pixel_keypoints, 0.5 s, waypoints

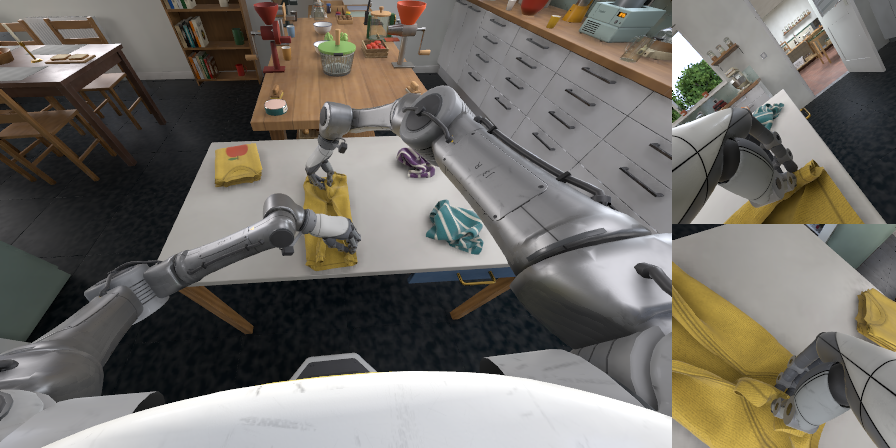R -33 -142 803, 34 55 76, -93 32 18, 1, tips 18 45 133, 24 61 135, 7 62 135, -12 59 131. L 34 73 663, 33 55 77, -94 23 24, 0, tips 18 -47 133, 26 -60 135, 6 -59 134, -11 -55 131. Base. Camera 1412, 0 -60 -80

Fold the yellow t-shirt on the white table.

R473413532489447528486449526t501514495i499491497m500495498r500499500 L494508520506539516513537515t501487495i498510496m500504498r500499500 B500500500
